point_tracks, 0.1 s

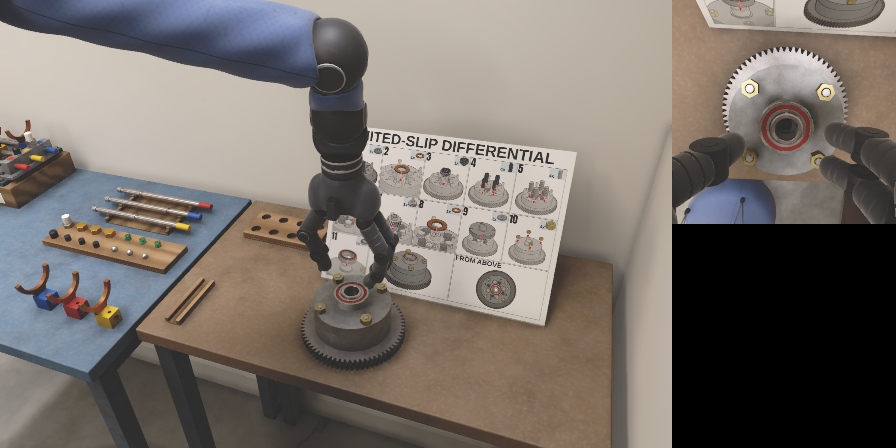R 20 67 912, 6 82 58, 92 17 -35, 61, tips 0 -42 176, 15 41 178, -15 41 178. Base. Camera 1524, -6 -82 -57
0: (343.4, 202.7, 0.843)
1: (324.5, 259.7, 0.926)
2: (370.9, 269.7, 0.898)
3: (0.000, -0.042, 0.176)
4: (0.015, 0.041, 0.178)
5: (-0.015, 0.041, 0.178)
base: (0.000, 0.000, 0.000)

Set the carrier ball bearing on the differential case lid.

0: (343.2, 191.3, 0.831)
1: (323.8, 250.2, 0.913)
2: (370.9, 260.0, 0.885)
3: (0.000, -0.043, 0.176)
